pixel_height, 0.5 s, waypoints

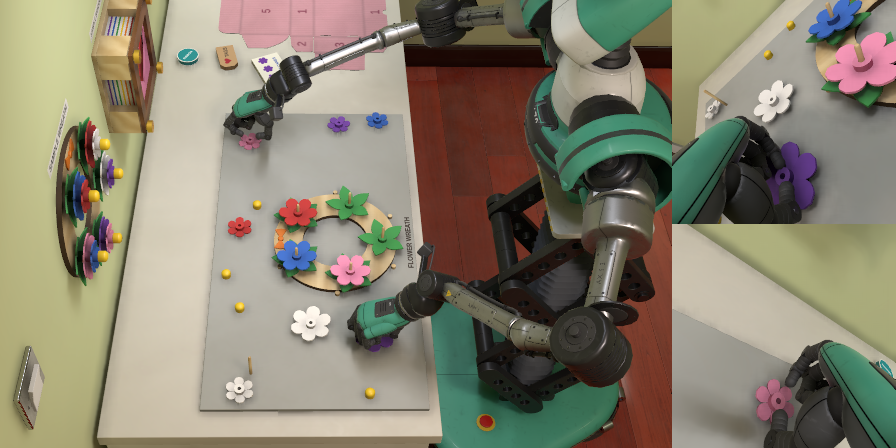R -161 1466 1469, 0 100 -1, -98 0 19, 15, tips 17 26 106, 17 68 108, 6 44 74, -10 40 66, -21 39 60. L 108 1475 944, 0 100 0, 100 0 -5, 6, tips 17 -30 106, 18 -60 108, 7 -43 70, -10 -40 63, -21 -39 57. Base. Camera 1491, 2 77 64, 100 -2 0

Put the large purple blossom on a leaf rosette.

R249137025500500500501t500500500i500500500m500500500r500500500l501500500 L375294059500517500499t500500500i500500500m500500501r500500500l500500500 B500500500
